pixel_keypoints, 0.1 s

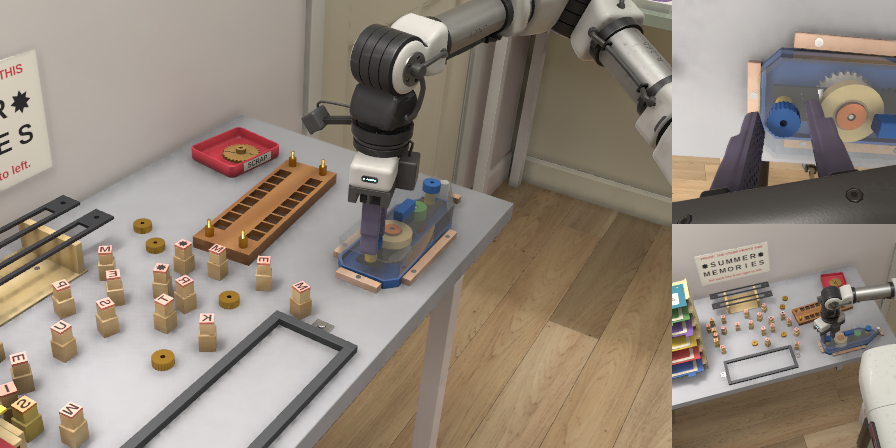R 45 13 1010, -5 84 53, 24 -51 83, 33. Camera 602, 5 -85 -53

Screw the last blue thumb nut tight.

R544369493532519493541486494
